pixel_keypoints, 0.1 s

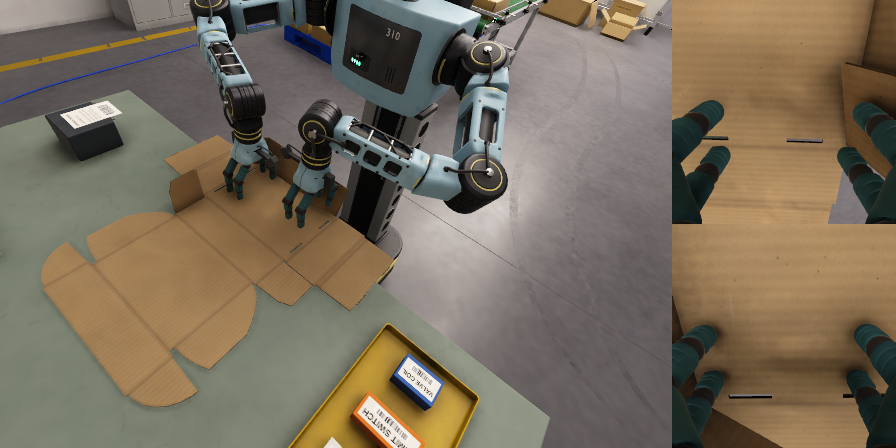R -217 -112 833, -13 64 76, -63 54 -56, 92, tips 19 -53 131, 19 55 131, -19 55 131, -19 -54 132. L -62 -38 749, -15 66 74, 61 -52 59, 86, tips 18 54 130, 19 -48 131, -19 -48 131, -19 48 131. Base. Camera 1404, 13 -64 -76

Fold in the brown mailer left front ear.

R413382510430425504402451515t500501501i500496500m500496500r500503500 L479416495489459499456494493t501499500i500499500m500499500r500501500 B500500500
